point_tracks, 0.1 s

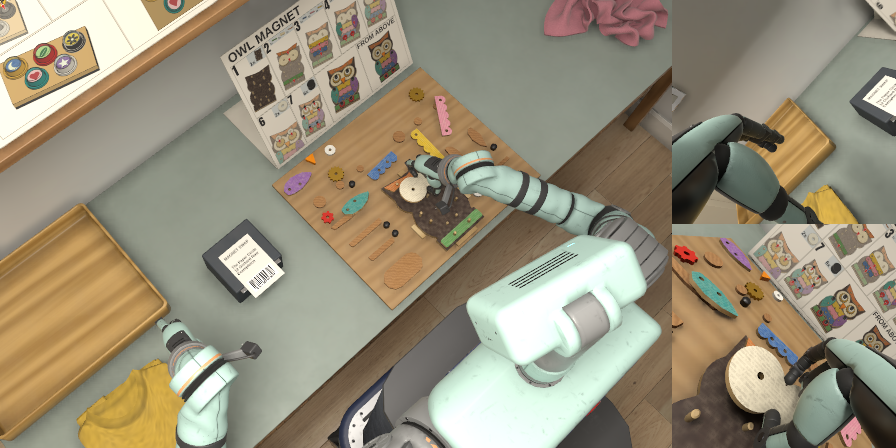R 183 -89 1534, -2 38 92, -67 -69 27, 19, tips 14 17 91, 14 59 92, 6 38 52. L -234 199 1145, -2 38 93, 67 69 -27, 81, tips 13 10 103, 18 -89 104, 3 -90 105. Base. Camera 1431, 2 -38 -93
0: (428.8, 155.3, 1.423)
1: (427.2, 187.8, 1.529)
2: (414.3, 175.4, 1.539)
3: (0.014, 0.017, 0.091)
4: (0.014, 0.059, 0.092)
5: (0.006, 0.038, 0.052)
10: (174.4, 329.4, 1.034)
11: (208.2, 371.0, 1.132)
12: (169.3, 324.5, 1.159)
13: (0.013, 0.010, 0.103)
14: (0.018, -0.089, 0.104)
15: (0.003, -0.090, 0.105)
base: (0.000, 0.000, 0.000)

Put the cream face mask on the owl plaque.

0: (427.7, 156.2, 1.426)
1: (424.7, 186.1, 1.534)
2: (416.5, 178.7, 1.540)
3: (0.015, 0.025, 0.088)
4: (0.016, 0.048, 0.087)
5: (0.006, 0.037, 0.053)
10: (174.4, 329.3, 1.034)
11: (208.1, 370.9, 1.132)
12: (169.3, 324.4, 1.159)
